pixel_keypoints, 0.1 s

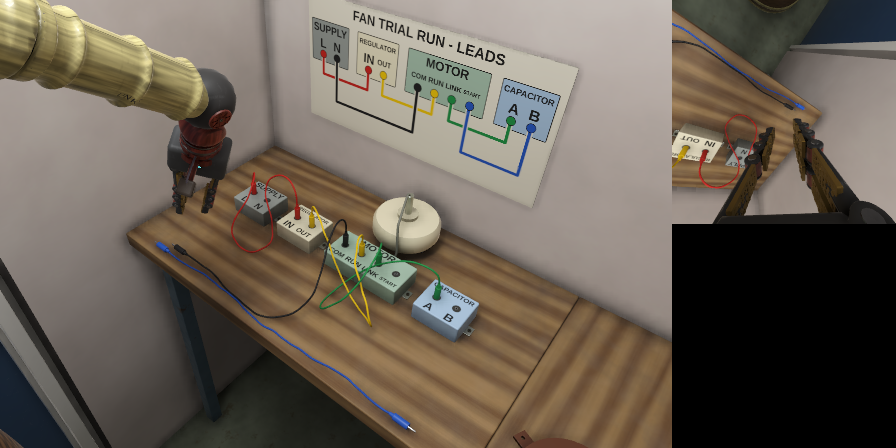R -259 -42 952, -29 48 83, -95 -22 -20, 29. Base. Camera 1597, 1 -75 -66

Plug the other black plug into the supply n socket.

R353410546366472538339475532 B500500500
